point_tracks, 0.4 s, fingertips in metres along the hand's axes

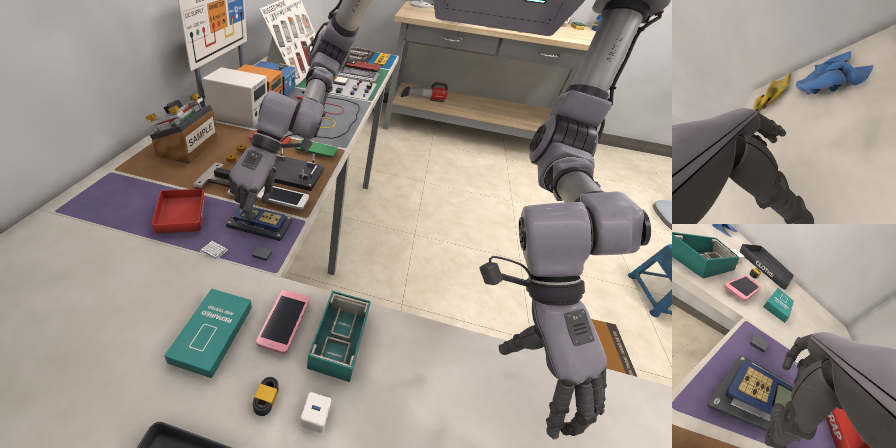R -180 -32 843, -13 75 65, -40 56 -73, 30, tips 15 15 109, 24 78 110, 5 44 75, -11 40 66, -27 38 60. L 275 227 519, -8 76 65, -29 -64 71, 96, tips 15 12 123, 26 -105 124, 5 -106 125, -16 -106 122, -40 -102 103. Base. Camera 585, 8 -75 -65
0: (255.8, 163.9, 0.766)
1: (262.0, 203.1, 0.862)
2: (249.9, 214.7, 0.825)
3 thumb: (0.015, 0.015, 0.109)
4 index: (0.024, 0.078, 0.110)
5 middle: (0.005, 0.044, 0.075)
6 ring: (-0.011, 0.040, 0.066)
7 little: (-0.027, 0.038, 0.060)
10: (573.0, 336.4, 0.442)
11: (504.8, 347.9, 0.561)
12: (560.0, 426.7, 0.478)
13 thumb: (0.015, 0.012, 0.123)
14 index: (0.026, -0.105, 0.124)
15 middle: (0.005, -0.106, 0.125)
16 ring: (-0.016, -0.106, 0.122)
17 little: (-0.040, -0.102, 0.103)
base: (0.000, 0.000, 0.000)

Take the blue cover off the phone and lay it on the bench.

0: (255.8, 164.7, 0.767)
1: (262.1, 203.7, 0.863)
2: (249.9, 215.4, 0.826)
3 thumb: (0.015, 0.015, 0.108)
5 middle: (0.005, 0.043, 0.075)
6 ring: (-0.011, 0.040, 0.067)
10: (573.0, 336.3, 0.441)
11: (504.9, 347.8, 0.560)
12: (560.1, 426.7, 0.478)
